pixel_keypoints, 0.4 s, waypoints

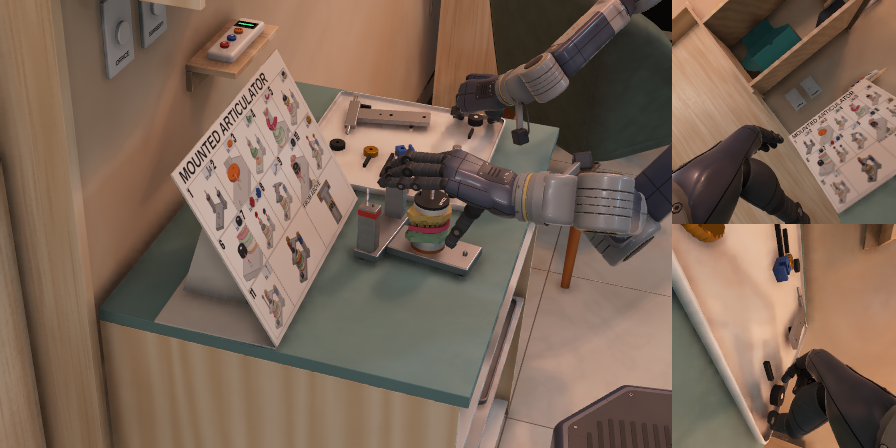R 272 -207 2180, 10 24 97, -98 -12 13, 28, tips 15 17 125, 15 76 125, 6 43 75, -10 40 66, -21 39 60. L 112 -23 1432, -64 45 62, 66 74 15, 96, tips 15 12 123, 21 -106 124, 4 -106 125, -13 -107 122, -28 -104 102. Base. Camera 1054, 3 -83 -56

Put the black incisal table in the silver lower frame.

R639308500648342500628338500t500507500i500494500m500500500r500500499l500500500 L653404500
